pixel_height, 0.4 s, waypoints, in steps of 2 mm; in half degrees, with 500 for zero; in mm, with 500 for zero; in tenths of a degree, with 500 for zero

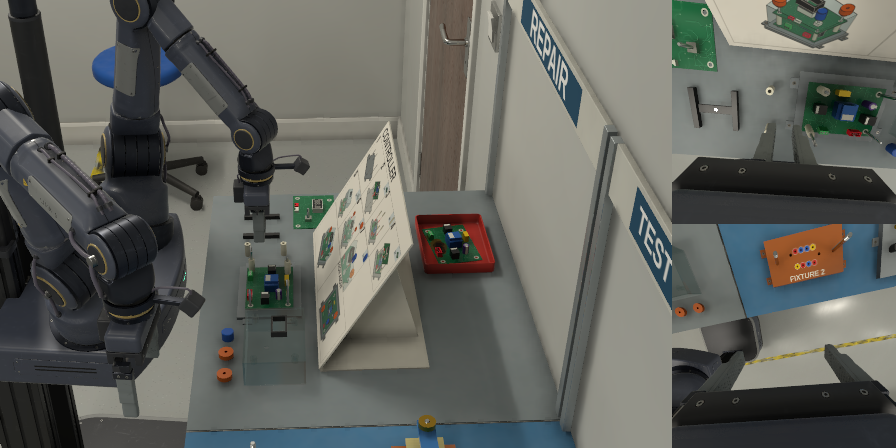R -270 937 1019, 0 100 0, -7 0 -100, 110. L -149 1078 1593, 0 100 -1, 5 -1 -100, 22. Base. Camera 2002, 0 55 83, 100 0 0

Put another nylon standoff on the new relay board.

R140377533500500500500 L246234450500500500500 B500500500
